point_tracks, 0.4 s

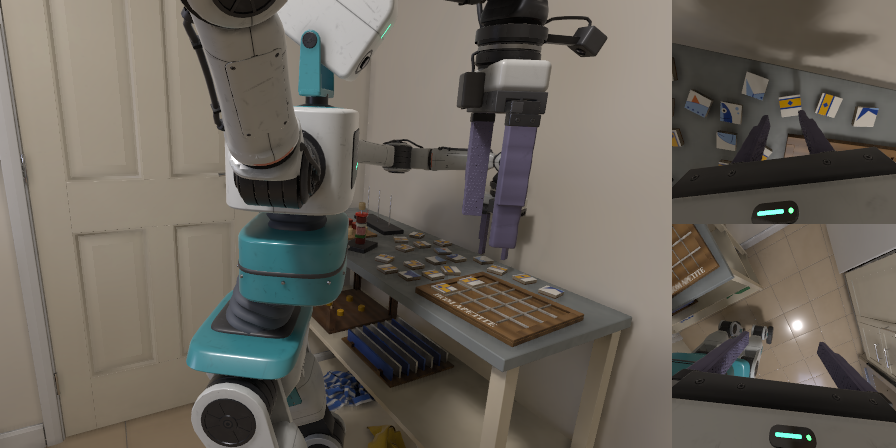R 173 -6 490, -4 96 26, -9 25 -96, 128. L 448 81 1210, -5 96 26, 74 21 -64, 54. Base. Camera 433, 4 -96 -26
0: (499.5, 110.4, 0.459)
1: (470.9, 204.2, 0.561)
2: (503.7, 235.9, 0.419)
10: (498.2, 210.4, 1.179)
11: (504.9, 254.6, 1.186)
12: (479.7, 248.1, 1.234)
base: (0.000, 0.000, 0.000)

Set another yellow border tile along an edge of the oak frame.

10: (504.1, 218.4, 1.183)
11: (510.9, 262.4, 1.190)
12: (485.4, 255.6, 1.238)
